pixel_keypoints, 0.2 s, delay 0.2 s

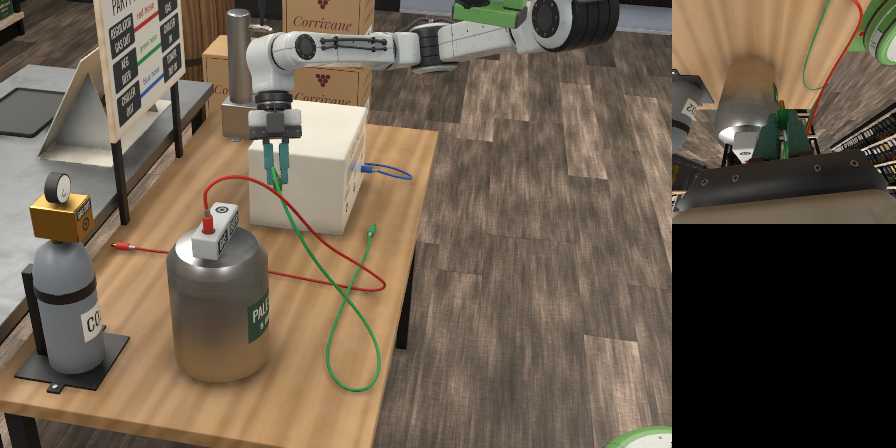R -108 -85 1535, 4 100 2, 99 -4 10, 15. Base. Camera 1016, 3 -86 -52

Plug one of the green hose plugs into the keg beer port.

R397322466399418445411415445 B500500500
